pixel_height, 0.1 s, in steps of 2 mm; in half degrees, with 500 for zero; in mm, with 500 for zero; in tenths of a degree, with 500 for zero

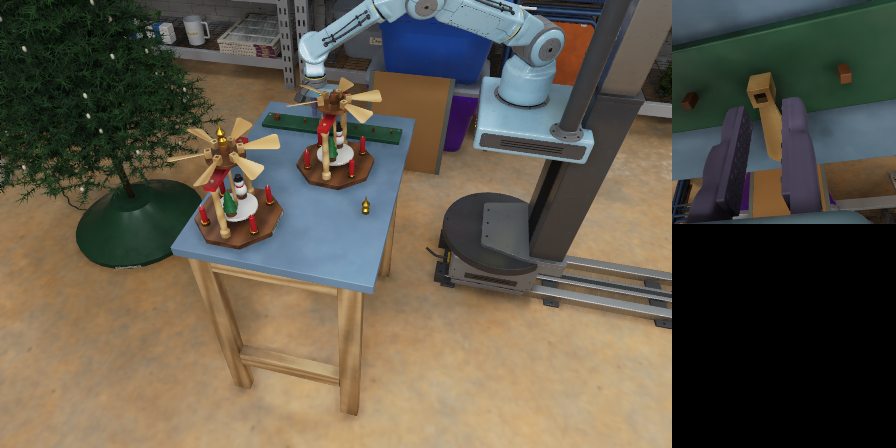R -73 760 1255, 0 100 -5, -97 1 25, 20. Base. Camera 1580, -1 71 71, 100 2 0

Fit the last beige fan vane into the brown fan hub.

R317113405500500501504 B500500500
